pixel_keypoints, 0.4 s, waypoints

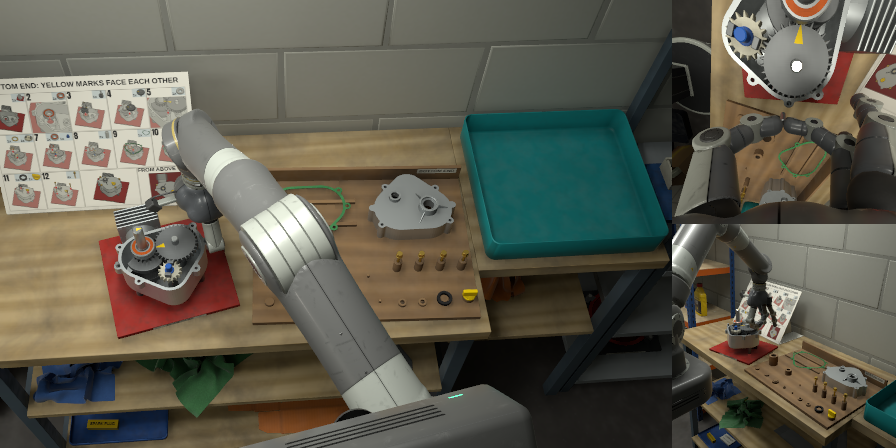R -248 15 1516, -4 56 83, -34 -79 51, 0, tips 0 -14 158, 30 95 176, 0 10 160, -30 95 176. Base. Camera 1441, 4 -54 -84

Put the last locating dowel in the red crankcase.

R362458505369516506367507503t500505497i500500500m500493496r500500500
